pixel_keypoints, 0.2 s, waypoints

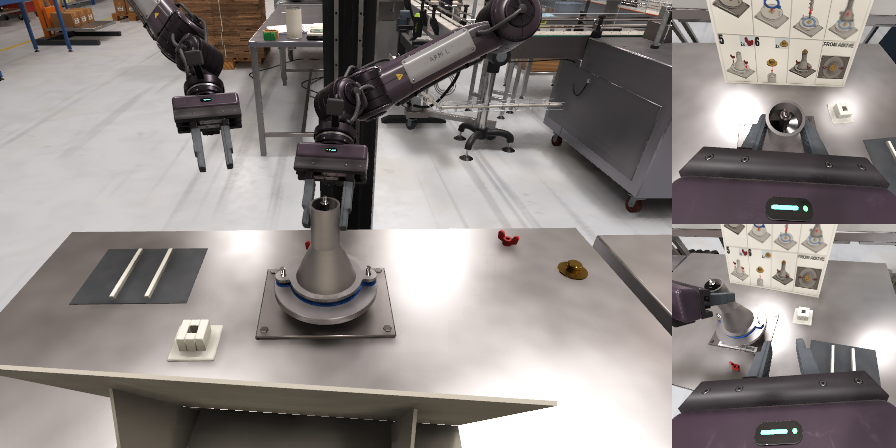R -205 -105 731, 21 94 -27, -96 15 -24, 34. L -16 -6 654, -11 95 -31, -99 -7 12, 45. Base. Camera 1296, 0 -84 -54

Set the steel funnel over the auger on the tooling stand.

R370316500 L497391504470494504506497505 B499501500
